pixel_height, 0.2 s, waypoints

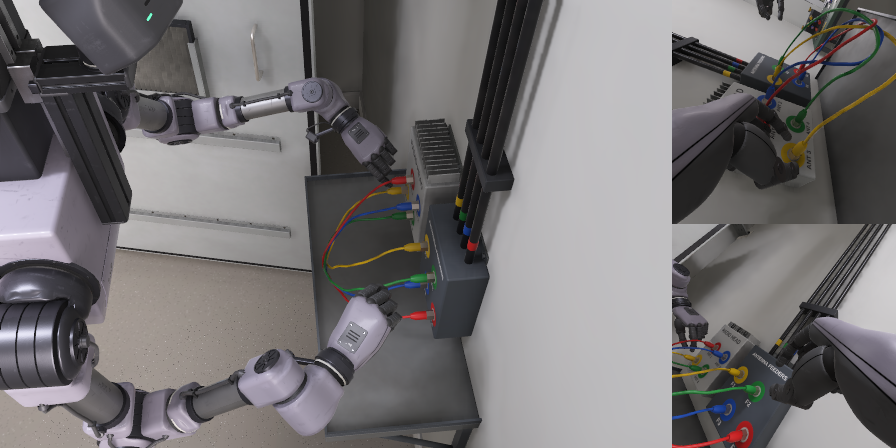R 65 937 564, 52 56 65, 30 -83 47, 13, tips 15 27 125, 22 67 126, 5 43 74, -11 40 66, -27 38 59. L 98 1053 960, 62 78 -13, -27 36 89, 18, tips 14 -24 124, 22 -70 125, 5 -44 68, -12 -41 60, -27 -38 55. Base. Camera 1211, -1 79 62, 100 1 0

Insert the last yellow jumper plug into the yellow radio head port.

R381303275500500500501t500500500i500499500m500500499r500500500l500500500 L370161190507516515507t501505500i501497500m500500504r500501505l500500504 B500500500
